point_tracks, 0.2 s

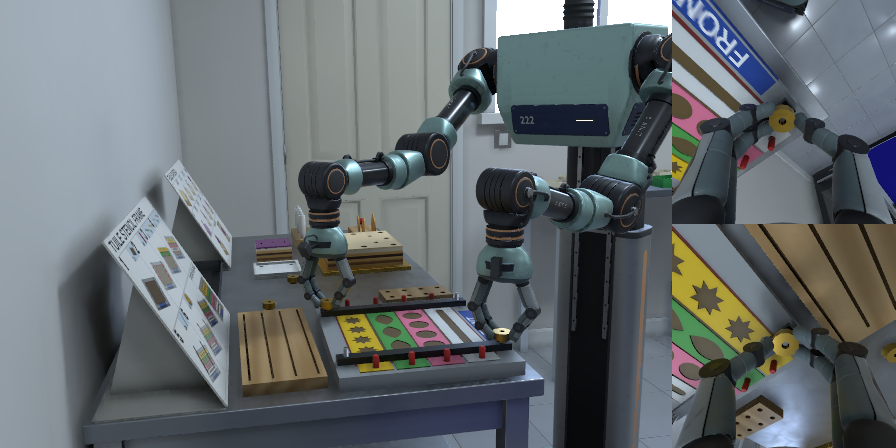R -16 147 1259, 4 98 20, -88 -6 47, 20, tips 0 -19 145, 12 17 146, -12 18 146. L 276 176 1066, 4 98 20, 82 9 -57, 19, tips 0 19 144, 12 -18 145, -12 -18 146. Base. Camera 450, -3 -98 -20
0: (324.2, 238.3, 1.236)
1: (335.7, 299.5, 1.250)
2: (318.0, 297.2, 1.268)
3: (0.000, -0.019, 0.145)
4: (0.012, 0.017, 0.146)
5: (-0.012, 0.018, 0.146)
10: (503.4, 259.2, 1.042)
11: (513.8, 331.7, 1.055)
12: (490.8, 327.4, 1.077)
13: (0.000, 0.019, 0.144)
14: (0.012, -0.018, 0.145)
15: (-0.012, -0.018, 0.146)
base: (0.000, 0.000, 0.000)

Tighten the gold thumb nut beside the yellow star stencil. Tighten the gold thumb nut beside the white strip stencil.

0: (323.5, 238.0, 1.236)
1: (329.3, 299.5, 1.249)
2: (322.9, 296.5, 1.270)
3: (0.000, 0.000, 0.137)
4: (0.012, 0.004, 0.141)
5: (-0.012, 0.002, 0.140)
10: (502.8, 259.4, 1.041)
11: (506.6, 332.1, 1.055)
12: (497.0, 327.5, 1.076)
13: (0.000, -0.004, 0.134)
14: (0.012, 0.000, 0.139)
15: (-0.012, 0.000, 0.139)
